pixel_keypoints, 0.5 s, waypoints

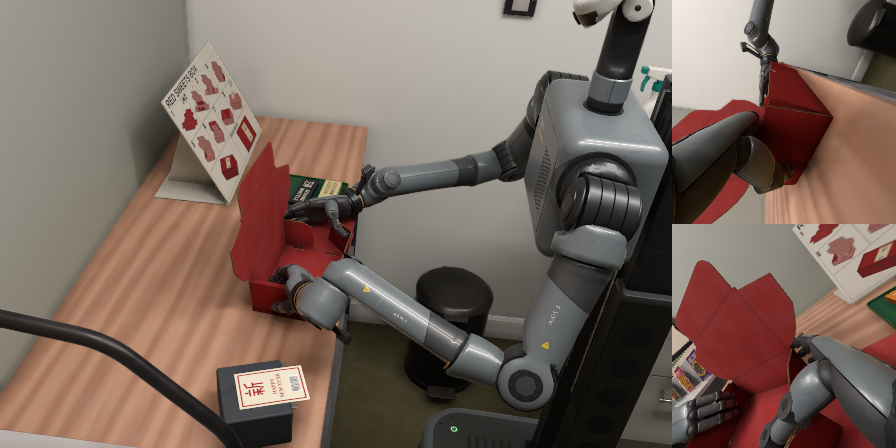R -60 18 1510, -27 69 -68, -96 -15 24, 96, tips 17 -32 109, 31 125 111, 6 126 112, -20 125 109. L -114 157 1350, -64 42 64, -21 71 -68, 8, tips 15 -37 122, 25 -61 123, 6 -62 125, -14 -64 121. Base. Camera 931, 6 -82 -56

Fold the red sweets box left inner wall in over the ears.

R487449489497509490449506497t497493495i501505496m500505496r499505495 L479583500441622502444610498t509470485i499514494m500514494r500509497
